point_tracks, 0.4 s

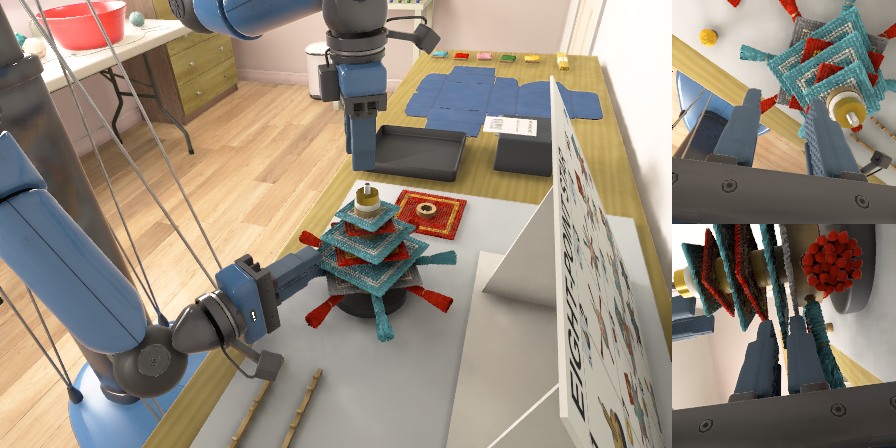R -35 52 597, 74 -43 52, 6 80 59, 12. L 32 -95 587, 6 80 60, 14 59 -80, 38. Base. Camera 473, -6 -80 -59
0: (232.0, 309.2, 0.535)
1: (307.6, 252.3, 0.588)
2: (309.8, 270.4, 0.607)
10: (356.5, 58.1, 0.515)
11: (363.2, 161.6, 0.563)
12: (355.0, 141.4, 0.610)
base: (0.000, 0.000, 0.000)

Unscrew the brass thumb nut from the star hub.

0: (232.0, 309.3, 0.535)
1: (308.0, 255.9, 0.591)
2: (309.4, 267.3, 0.603)
10: (362.8, 70.9, 0.471)
11: (352.8, 181.0, 0.523)
12: (376.6, 159.6, 0.562)
